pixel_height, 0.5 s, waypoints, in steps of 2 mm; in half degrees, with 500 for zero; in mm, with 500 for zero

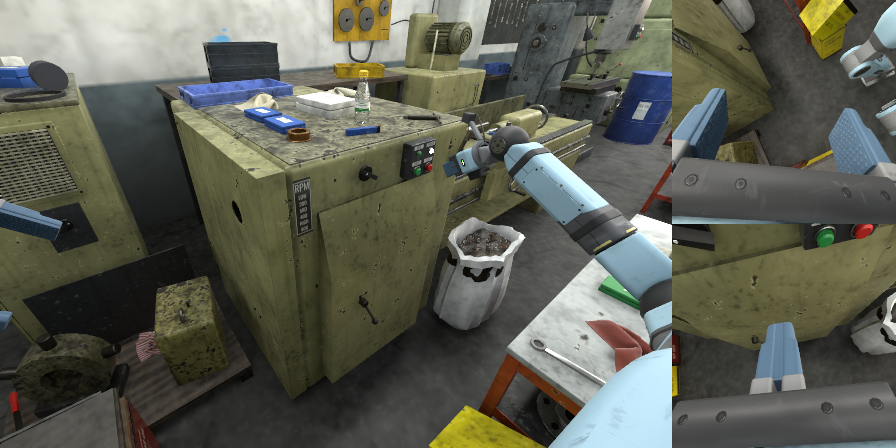R 308 321 768, -40 62 68, 84 -5 54, 0. L -336 217 244, 72 63 30, 3 40 -92, 94. Camera 1400, 0 54 84, 100 0 0

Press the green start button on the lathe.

R439157529494543504500 L021269592
